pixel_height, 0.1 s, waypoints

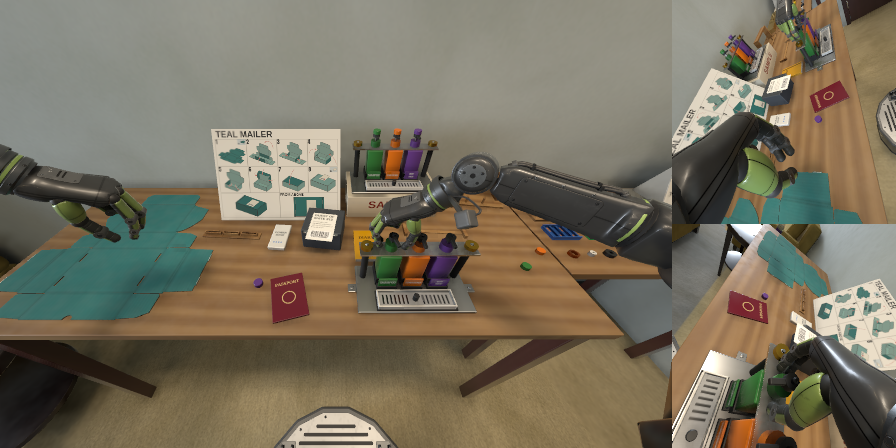R 134 392 356, -1 100 1, -97 -1 26, 42, tips 14 18 124, 24 75 125, 7 75 125, -10 40 66, -22 39 59. L -397 298 294, 0 100 0, -88 1 -47, 14, tips 15 -32 124, 23 -61 126, 7 -61 125, -10 -40 66, -21 -39 59. Base. Head 0 43. Camera 536, 0 68 73, 100 0 0

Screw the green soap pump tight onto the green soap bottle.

R392242145500502500495t501504500i500496500m500497500r500500500l501500500 L123232237t500500500i500499500m500499499r500500500l500500500 B500500500 E500500
